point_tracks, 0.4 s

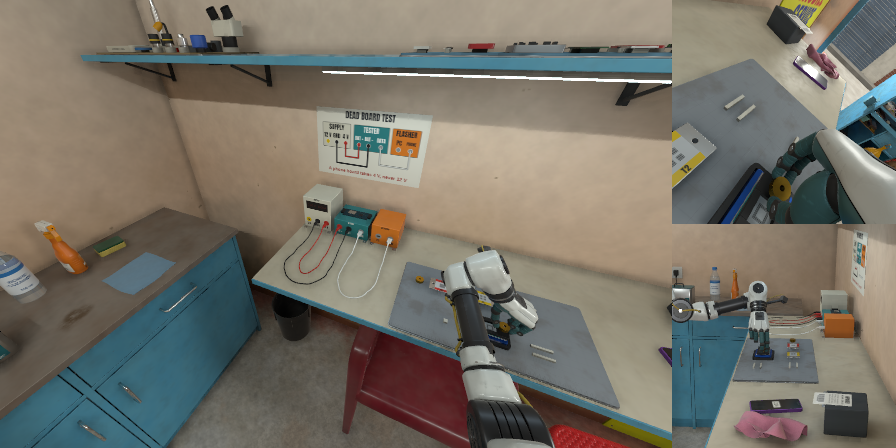R 446 269 673, 0 82 57, 96 16 -23, 18, tips 16 30 124, 24 62 125, 6 64 125, -10 43 56, -22 41 51. Base. Camera 653, 0 -82 -57
0: (522.8, 294.9, 0.604)
1: (495.5, 322.9, 0.677)
2: (511.6, 326.6, 0.669)
3: (0.016, 0.030, 0.124)
4: (0.024, 0.062, 0.125)
5: (0.006, 0.064, 0.125)
6: (-0.010, 0.043, 0.056)
7: (-0.022, 0.041, 0.051)
base: (0.000, 0.000, 0.000)

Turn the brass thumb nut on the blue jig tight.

0: (522.5, 294.1, 0.605)
1: (499.1, 321.3, 0.681)
2: (508.4, 327.7, 0.665)
3: (0.017, 0.042, 0.121)
4: (0.023, 0.056, 0.123)
5: (0.006, 0.057, 0.122)
6: (-0.011, 0.044, 0.055)
7: (-0.021, 0.041, 0.051)
